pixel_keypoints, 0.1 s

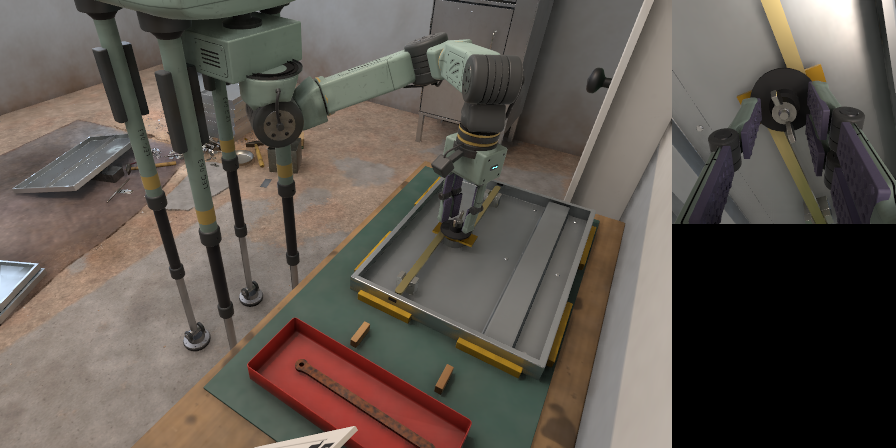R 220 -14 777, -1 79 61, -56 -51 65, 34. Base. Camera 1346, 1 -79 -61

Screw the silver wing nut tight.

R635398499633498500610476500 B500500500
